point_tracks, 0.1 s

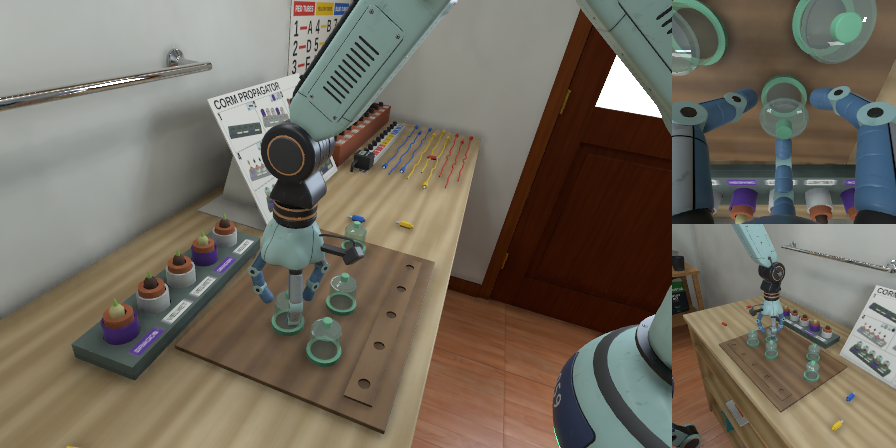R -72 121 637, -10 86 49, -74 26 -62, 55, tips 0 -36 146, 31 18 146, -31 18 146. Base. Camera 481, 11 -86 -49
0: (292.5, 235.2, 0.578)
1: (307.6, 291.9, 0.661)
2: (268.2, 310.4, 0.614)
3: (0.000, -0.036, 0.146)
4: (0.031, 0.018, 0.146)
5: (-0.031, 0.018, 0.146)
base: (0.000, 0.000, 0.000)

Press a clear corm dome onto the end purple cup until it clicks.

0: (292.7, 235.1, 0.578)
1: (305.4, 292.9, 0.658)
2: (270.7, 309.1, 0.617)
3: (0.000, -0.031, 0.146)
4: (0.027, 0.016, 0.146)
5: (-0.027, 0.016, 0.146)
